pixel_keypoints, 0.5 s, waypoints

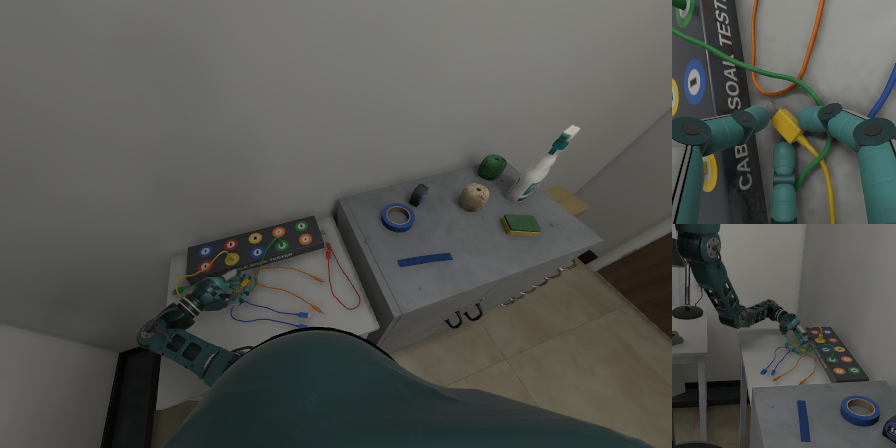R -300 188 757, 39 -4 92, -38 90 20, 26, tips 0 -22 153, 19 11 152, -18 11 153. Base. Camera 735, 0 -61 -79

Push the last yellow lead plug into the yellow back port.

R374605503409576502404598504t500500500i501500500m499501500 B500500500
